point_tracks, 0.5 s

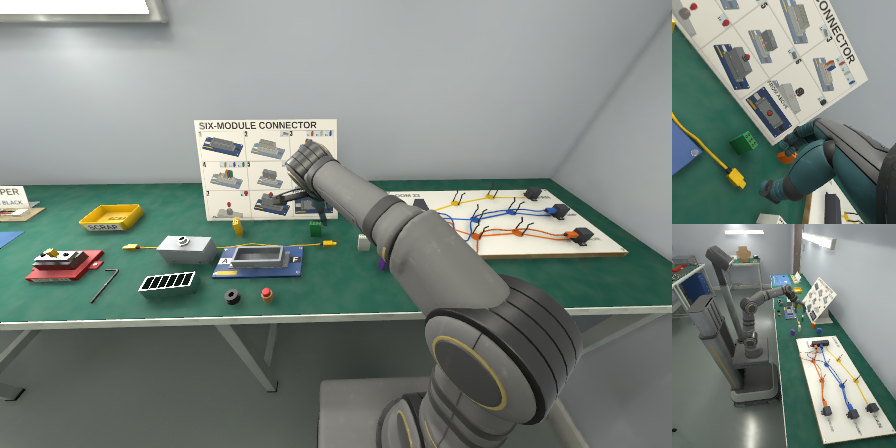R -29 -26 570, 14 73 67, -2 -67 74, 46, tips 12 10 104, 17 69 106, 3 69 106. Base. Camera 475, 0 -75 -66
0: (314.0, 171.0, 0.490)
1: (323.5, 221.4, 0.546)
2: (323.9, 204.8, 0.595)
3: (0.012, 0.010, 0.104)
4: (0.017, 0.069, 0.106)
5: (0.003, 0.069, 0.106)
base: (0.000, 0.000, 0.000)

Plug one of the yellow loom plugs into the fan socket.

0: (322.8, 197.4, 0.523)
1: (328.3, 237.5, 0.595)
2: (328.6, 224.6, 0.626)
3: (0.013, 0.021, 0.104)
4: (0.017, 0.058, 0.105)
5: (0.003, 0.058, 0.105)
